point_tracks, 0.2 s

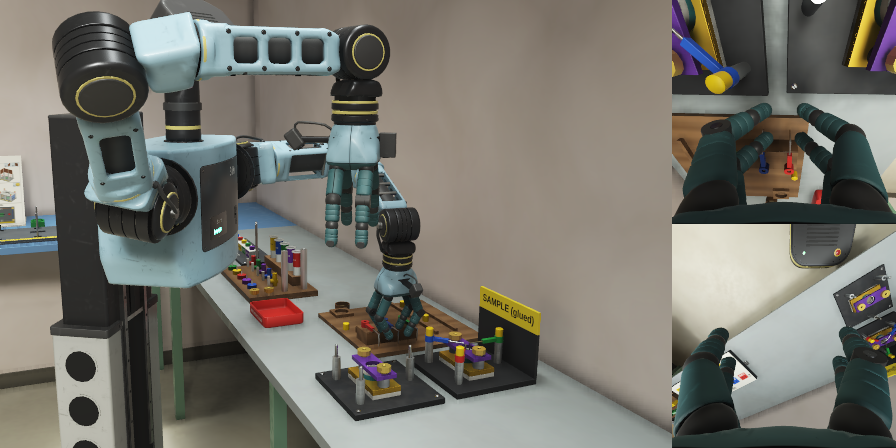R 23 3 912, -1 98 20, 16 -20 97, 112, tips 19 -66 131, 19 66 131, -19 66 131, -19 -66 131. L 119 212 1421, -2 96 29, -92 10 -37, 25, tips 19 21 131, 19 -20 131, -19 -20 131, -19 21 131. Base. Camera 566, 1 -98 -20
0: (353.7, 133.1, 0.887)
1: (345.2, 236.0, 0.848)
2: (358.9, 215.6, 0.975)
3: (0.019, -0.066, 0.131)
4: (0.019, 0.066, 0.131)
5: (-0.019, 0.066, 0.131)
6: (-0.019, -0.066, 0.131)
10: (395.9, 271.9, 1.386)
11: (383.6, 328.6, 1.412)
12: (403.2, 325.3, 1.429)
13: (0.019, 0.021, 0.131)
14: (0.019, -0.020, 0.131)
15: (-0.019, -0.020, 0.131)
16: (-0.019, 0.021, 0.131)
base: (0.000, 0.000, 0.000)

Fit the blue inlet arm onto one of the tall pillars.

0: (353.6, 133.0, 0.888)
1: (345.1, 235.9, 0.848)
2: (358.9, 215.5, 0.975)
10: (389.6, 261.9, 1.453)
11: (377.1, 315.9, 1.481)
12: (395.9, 313.0, 1.498)
16: (-0.019, 0.020, 0.131)
